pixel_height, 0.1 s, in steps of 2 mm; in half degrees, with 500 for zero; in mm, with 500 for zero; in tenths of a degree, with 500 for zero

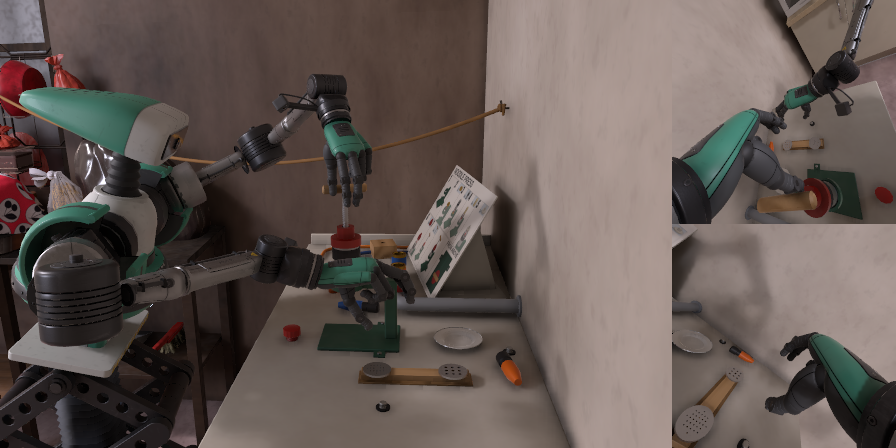R 74 419 961, 56 83 2, 83 -56 2, 70, tips 15 4 125, 24 89 125, 7 89 125, -9 40 66, -21 39 59. L 4 254 1127, 0 100 0, -35 0 94, 84, tips 14 3 125, 24 -96 126, 6 -96 125, -10 -40 66, -22 -39 60. Base. Camera 1368, -1 27 96, 100 3 0

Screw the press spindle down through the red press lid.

R386307475500500500501t500500500i500500500m500500500r500500500l500500500 L338189557500500501501t501501500i500500500m500500500r500500500l500500500
